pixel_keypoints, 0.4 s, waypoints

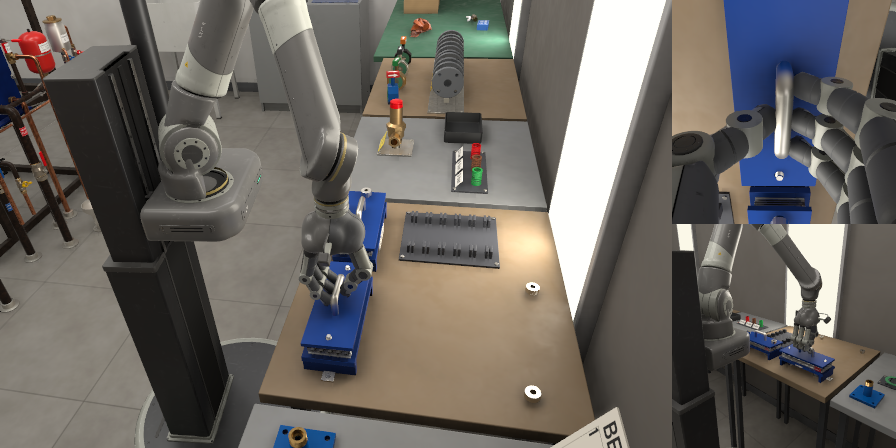R 2 118 1015, 5 82 57, -98 -8 20, 7, tips 0 -17 175, 30 14 178, 0 14 177, -30 14 177. Base. Camera 1647, -5 -82 -58

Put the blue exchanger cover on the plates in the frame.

R497510497506586498495585496t500526487i500485494m500485493r500486495 B500500500
